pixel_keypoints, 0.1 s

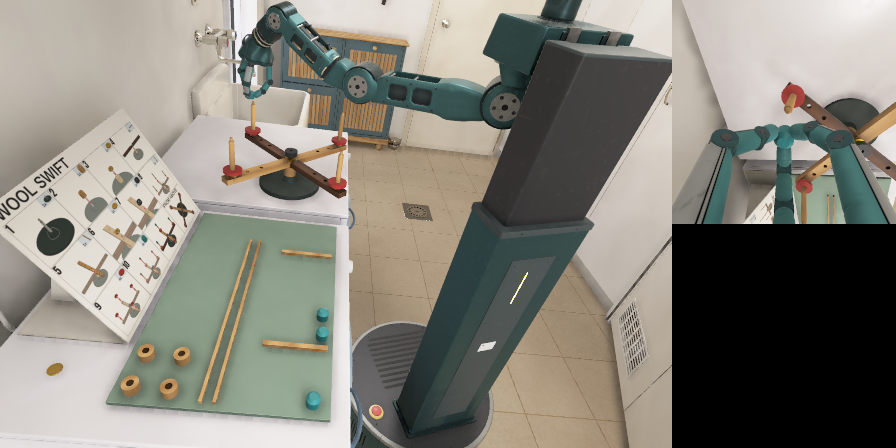R -252 -390 1155, -28 75 60, 73 57 -37, 17, tips 0 -16 151, 14 8 151, -15 9 151. Base. Camera 621, 12 -80 -58

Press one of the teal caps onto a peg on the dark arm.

R422240503411296505422306502t500531479i464479468m538478467 B500500500
